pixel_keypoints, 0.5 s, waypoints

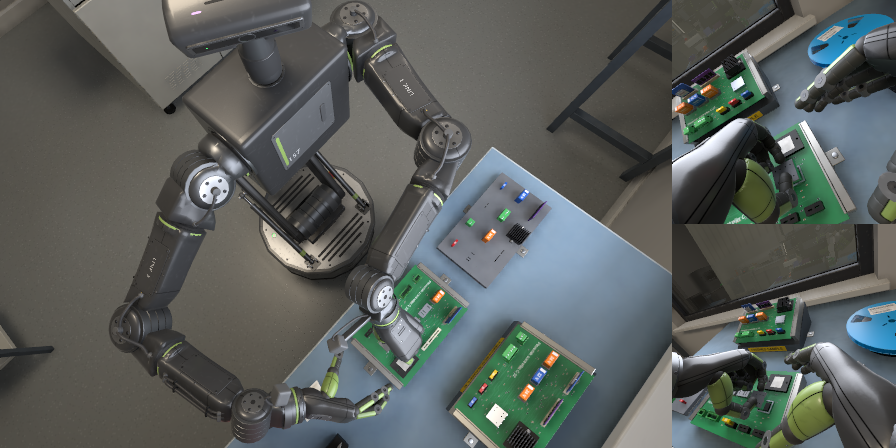R 54 286 684, 58 -48 65, 76 61 -23, 96, tips 15 -12 123, 21 106 124, 4 106 125, -13 107 122, -28 104 102. L 112 255 736, -6 36 93, -75 -63 20, 4, tips 17 -33 106, 18 -61 107, 7 -43 74, -10 -40 66, -21 -39 59. Base. Camera 842, -6 -28 -96

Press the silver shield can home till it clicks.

R490792500 L570677525546670521557684523t500500500i500501500m500500500r500501499l500500500
